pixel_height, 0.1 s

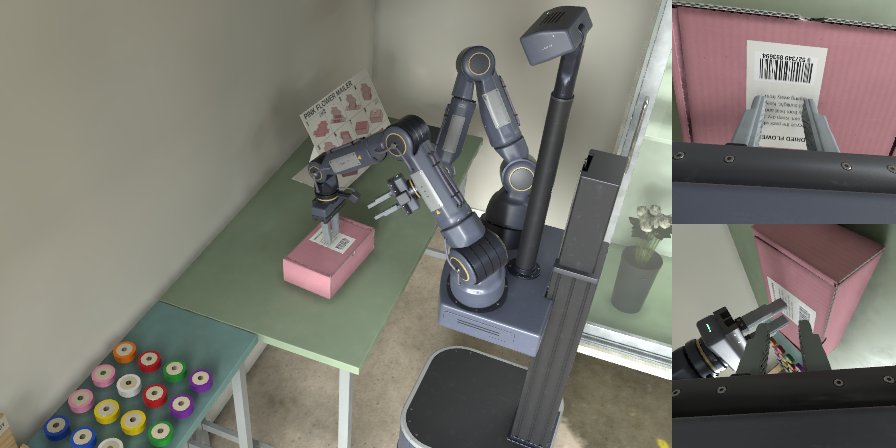R 125 1247 1676, -84 53 -9, 53 79 -31, 28. L 0 1302 1634, 10 99 -6, -50 0 -87, 36. Base. Camera 1408, 1 61 79, 100 -1 0

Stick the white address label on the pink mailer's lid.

R380198171500500500500 L333236096503501505500 B500500500
